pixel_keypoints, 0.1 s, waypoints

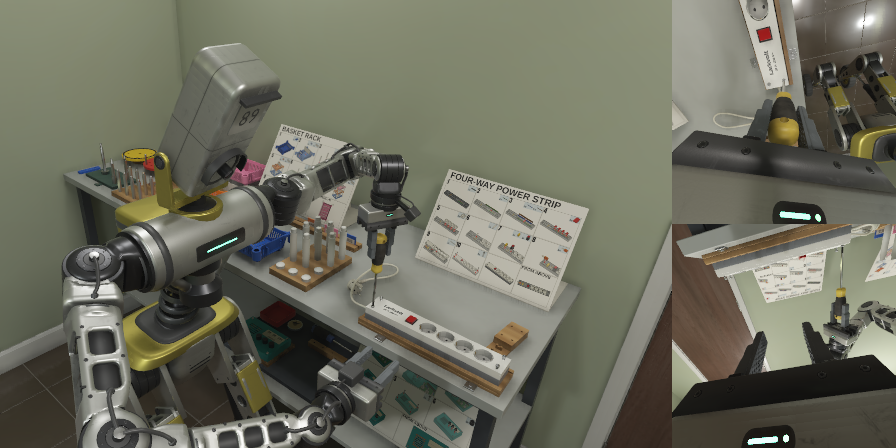R 84 259 937, 62 -33 71, -78 -30 54, 50. L 103 65 1171, -6 89 45, -89 15 -42, 33. Base. Camera 793, 5 -89 -45

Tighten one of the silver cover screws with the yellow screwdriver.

R505756499558714500528689500 L547471499533538509551540491
